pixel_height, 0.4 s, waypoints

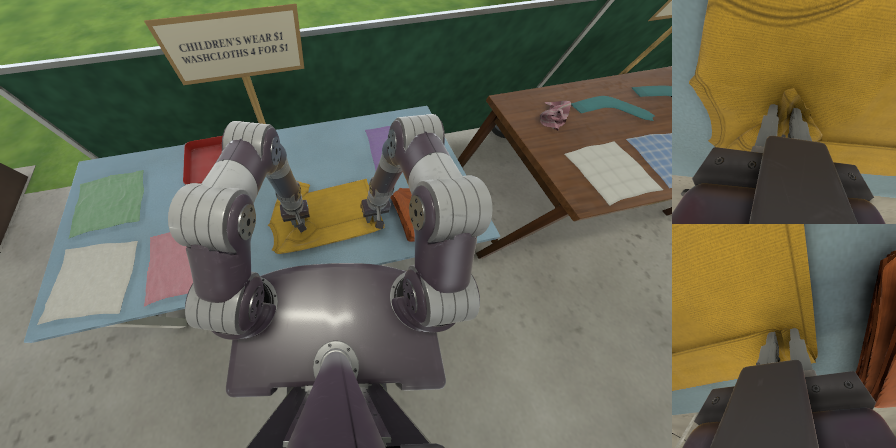R 140 822 407, 0 100 1, 98 0 22, 19. L -145 821 388, 0 100 0, 98 0 21, 20. Base. Camera 841, 0 91 42, 100 0 0

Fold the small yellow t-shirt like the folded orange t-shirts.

R373217020500500500523 L297222020500500500522 B500500500
